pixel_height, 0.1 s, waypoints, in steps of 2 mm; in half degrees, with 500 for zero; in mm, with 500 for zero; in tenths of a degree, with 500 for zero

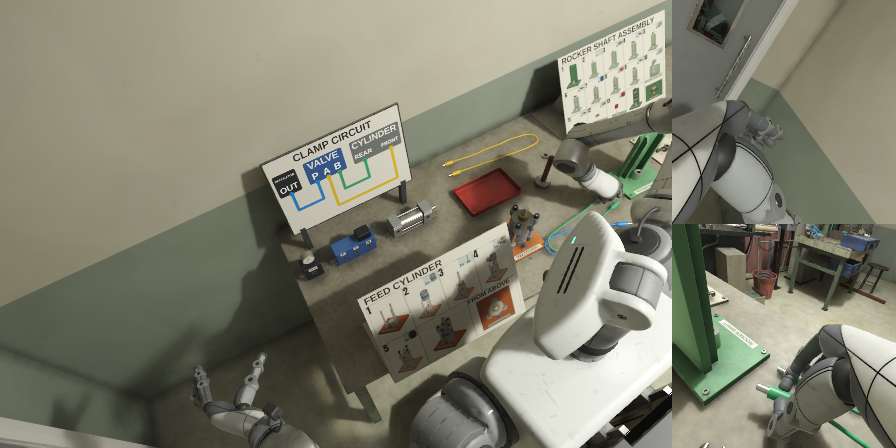R 652 1143 800, 27 92 29, 73 0 -69, 0, tips 18 39 121, 20 62 123, 7 48 68, -11 45 61. L -338 758 212, -22 32 92, 97 0 23, 104, tips 9 10 133, 25 -112 135, 6 -113 135, -11 -113 131. Base. Camera 1990, -14 82 56, 99 17 0

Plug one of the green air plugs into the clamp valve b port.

R604187435500500500500t502520491i504480489m500500500r500501499 L229365616500500500500 B500500500
